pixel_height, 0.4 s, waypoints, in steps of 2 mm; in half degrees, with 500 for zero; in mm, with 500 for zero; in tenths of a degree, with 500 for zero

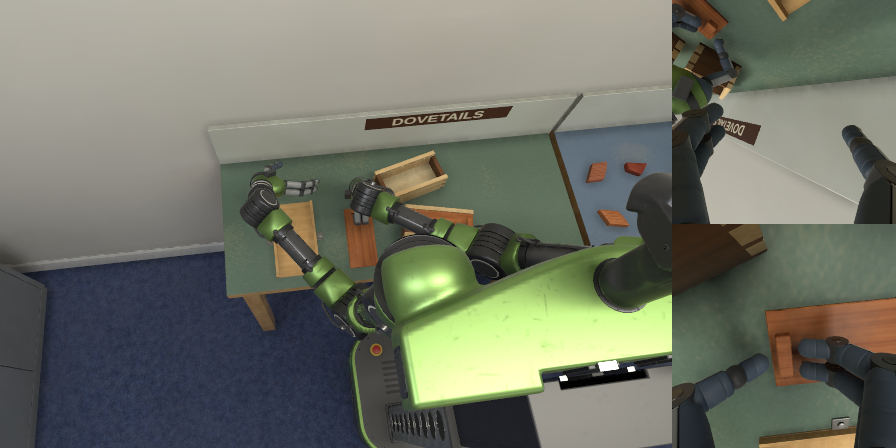R 114 1404 592, 1 100 -4, 10 -4 -99, 25, tips 0 -22 130, 12 20 131, -12 21 131. L -71 1270 642, 59 58 56, -78 24 58, 117, tips 0 67 145, 12 -66 147, -12 -66 146. Base. Camera 2256, 3 93 36, 100 -3 0

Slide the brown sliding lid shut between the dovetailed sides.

R357211421501500500501t500500500i500500499m500501499 L295174493500500500499t500500500i500500500m500501500 B500500500
